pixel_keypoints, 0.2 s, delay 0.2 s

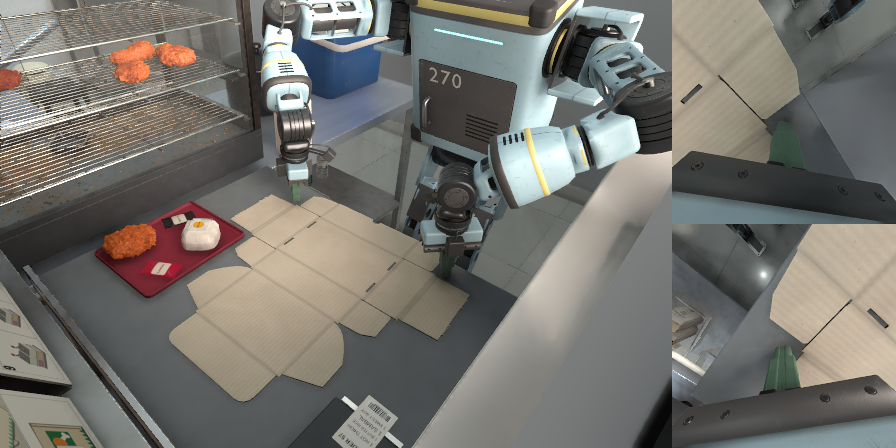R -105 -73 1091, -5 73 68, 21 67 -71, 0. L 232 98 886, 6 79 61, 100 -7 -2, 0. Base. Camera 630, 3 -79 -61

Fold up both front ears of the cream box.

R463404493463456496465467491 L606498512606563511595564511 B500500500
